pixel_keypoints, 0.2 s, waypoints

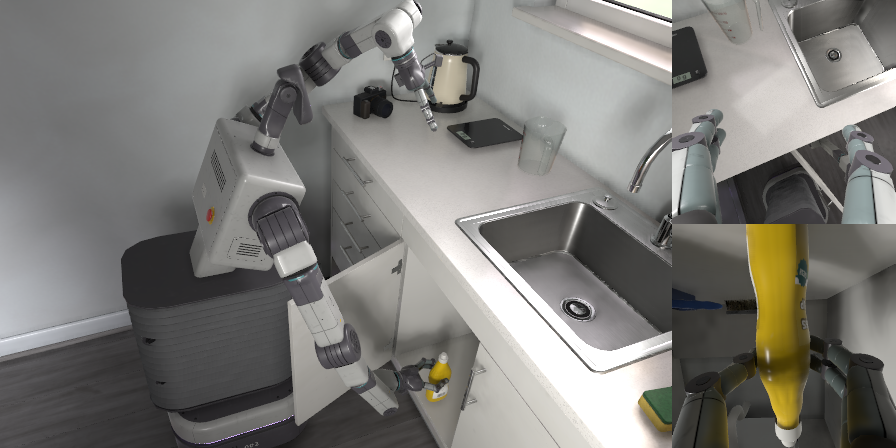R 351 504 1723, 92 -2 39, -34 -57 75, 42, tips 0 -29 145, 12 31 146, -12 30 146. L 247 -291 1334, 49 71 51, -8 61 -79, 126, tips 0 75 145, 12 -74 147, -12 -74 147. Camera 1736, 1 -80 -60

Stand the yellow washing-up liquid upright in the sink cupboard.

R572729500606730503599714497t500528489i500474492m500475492 L574273500
